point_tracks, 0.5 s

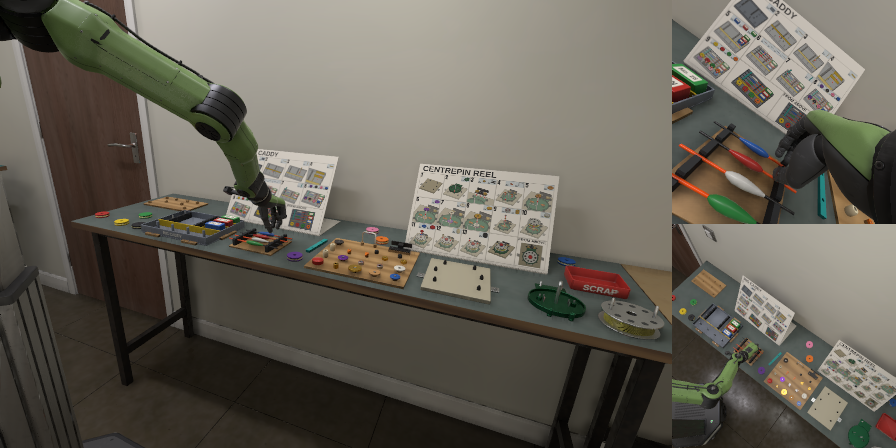R -206 9 1166, 3 89 46, 39 -44 81, 14, tips 15 32 125, 24 62 125, 6 61 125, -10 40 66. Base. Camera 455, 3 -95 -32
0: (267.4, 191.8, 1.110)
1: (268.9, 228.2, 1.152)
2: (274.5, 223.6, 1.179)
3: (0.015, 0.032, 0.125)
4: (0.024, 0.062, 0.125)
5: (0.006, 0.061, 0.125)
6: (-0.010, 0.040, 0.066)
base: (0.000, 0.000, 0.000)

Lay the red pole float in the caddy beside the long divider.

0: (267.1, 201.4, 1.119)
1: (268.6, 237.2, 1.161)
2: (274.2, 232.4, 1.189)
6: (-0.010, 0.040, 0.067)
